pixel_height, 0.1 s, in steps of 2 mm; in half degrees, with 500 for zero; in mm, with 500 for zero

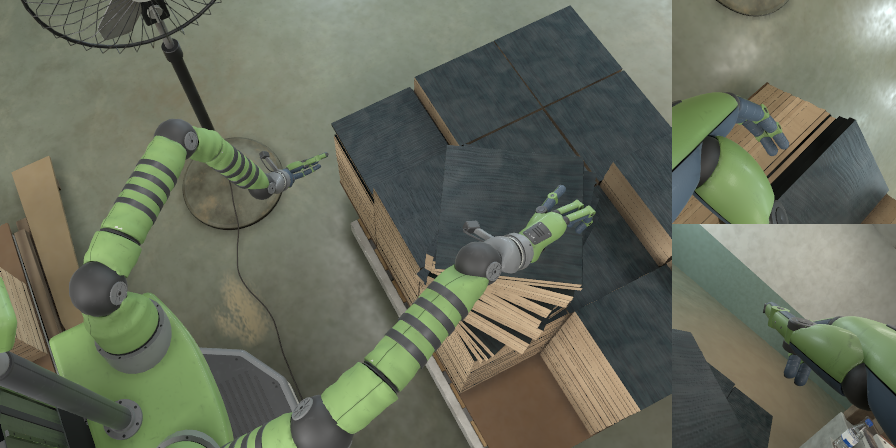R 329 1289 514, 47 87 13, 73 -47 50, 0, tips 73 112 91, 22 79 122, 5 84 130. L -198 1920 1057, 85 17 49, 32 -92 -24, 97, tips 15 14 144, 23 -98 144, 6 -98 144. Camera 2505, -7 91 40, 100 8 0

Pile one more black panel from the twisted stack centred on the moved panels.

R558240608t500500500i500500499m500500500 L315159300500500500502t500502498i500500500m500499500
